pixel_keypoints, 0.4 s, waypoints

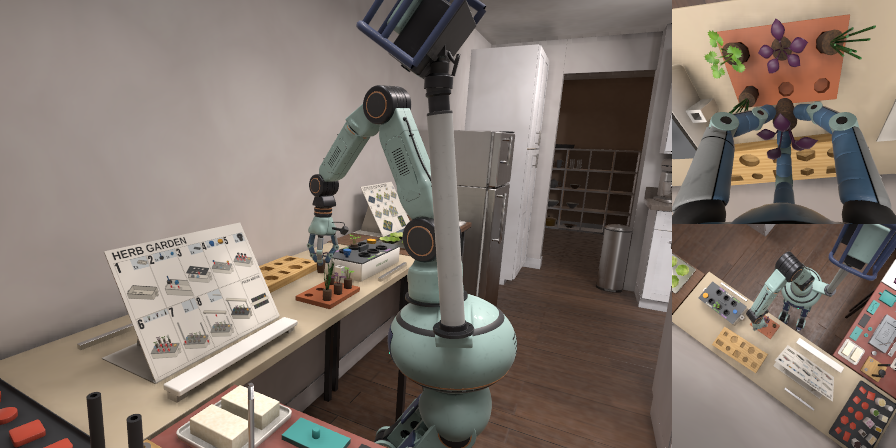R -49 120 1444, -4 98 20, -92 4 -40, 25, tips 0 -19 147, 18 11 146, -18 10 146. Base. Camera 517, 3 -98 -19

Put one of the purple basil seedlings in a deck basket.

R498457523501509520493509524t500505498i495497498m505498498 B500499500
